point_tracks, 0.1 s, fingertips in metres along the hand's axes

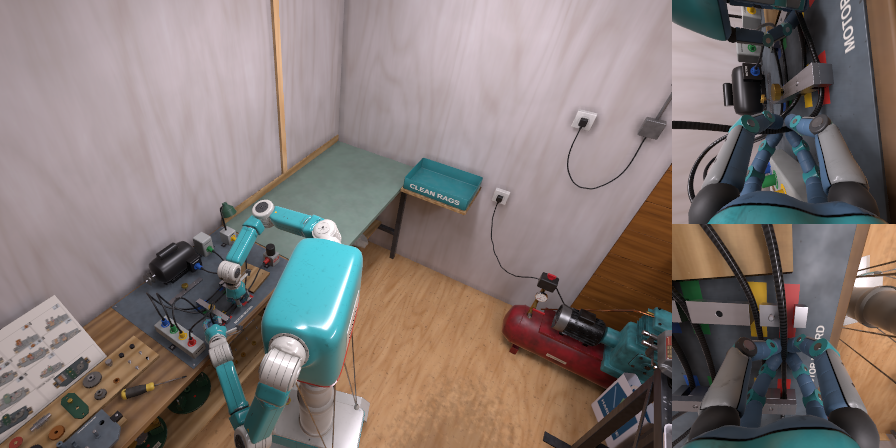R -411 331 1637, 1 70 71, 26 69 -68, 9, tips 0 -11 122, 11 0 122, 0 11 123, -11 0 123. L -488 390 1523, -41 -32 86, 77 38 51, 9, tips 0 11 123, 10 0 122, 0 -11 122, -12 0 123. Base. Camera 2226, 4 -76 -65
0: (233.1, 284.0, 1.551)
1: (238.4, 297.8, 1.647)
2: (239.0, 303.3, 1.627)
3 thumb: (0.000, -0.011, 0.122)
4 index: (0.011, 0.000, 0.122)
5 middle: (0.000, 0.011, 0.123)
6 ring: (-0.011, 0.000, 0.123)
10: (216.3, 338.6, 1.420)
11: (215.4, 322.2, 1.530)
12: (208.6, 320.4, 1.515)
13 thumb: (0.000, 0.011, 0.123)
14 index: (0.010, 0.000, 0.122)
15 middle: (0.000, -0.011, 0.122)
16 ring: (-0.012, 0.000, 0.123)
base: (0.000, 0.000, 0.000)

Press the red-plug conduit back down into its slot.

0: (233.7, 283.7, 1.553)
1: (238.9, 298.7, 1.644)
2: (239.1, 302.6, 1.630)
3 thumb: (0.000, -0.003, 0.118)
4 index: (-0.003, 0.000, 0.115)
5 middle: (0.000, -0.004, 0.114)
6 ring: (0.004, 0.000, 0.115)
10: (216.4, 338.7, 1.420)
11: (214.4, 322.0, 1.528)
12: (209.7, 320.7, 1.518)
13 thumb: (0.000, 0.001, 0.117)
14 index: (-0.003, 0.000, 0.115)
15 middle: (0.000, 0.002, 0.115)
16 ring: (0.003, 0.000, 0.115)
